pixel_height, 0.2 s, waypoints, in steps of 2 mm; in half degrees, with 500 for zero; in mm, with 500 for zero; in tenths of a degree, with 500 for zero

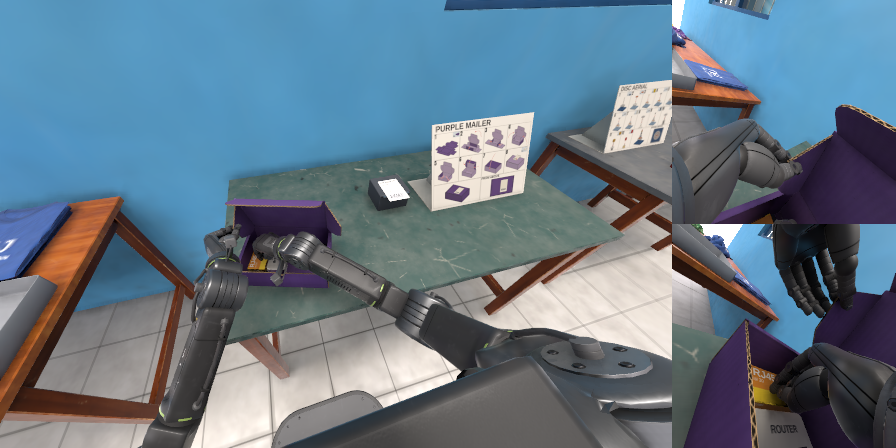R -214 552 375, -32 93 19, -79 -37 49, 0, tips 12 42 101, 20 39 104, 2 41 104, -10 43 103, -23 44 92. L -254 429 373, 24 35 91, 97 0 -25, 0, tips 21 -34 104, 18 -44 106, 4 -43 105, -10 -40 102, -22 -39 92. Base. Camera 1374, 0 74 68, 100 0 0

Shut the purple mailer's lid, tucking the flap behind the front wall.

R266255410500500500500t502511495i497493497m501495497r500501500l500499500 L235229472500500500500t501478489i499509497m500506497r499500499l500500500 B500500500
